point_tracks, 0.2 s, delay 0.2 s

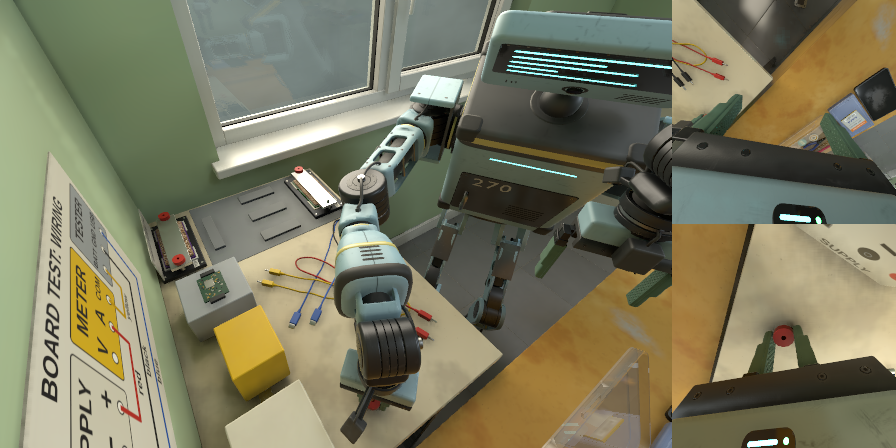R 66 309 535, 0 72 69, -95 -21 22, 26. L 372 86 448, 0 72 69, 91 28 -30, 110. Base. Camera 606, 0 -72 -69
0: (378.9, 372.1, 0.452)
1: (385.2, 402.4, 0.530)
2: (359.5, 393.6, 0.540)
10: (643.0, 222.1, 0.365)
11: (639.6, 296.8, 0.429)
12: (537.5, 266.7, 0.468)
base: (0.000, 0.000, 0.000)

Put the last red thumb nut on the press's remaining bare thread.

0: (380.5, 357.7, 0.426)
1: (384.0, 390.6, 0.505)
2: (362.6, 384.0, 0.512)
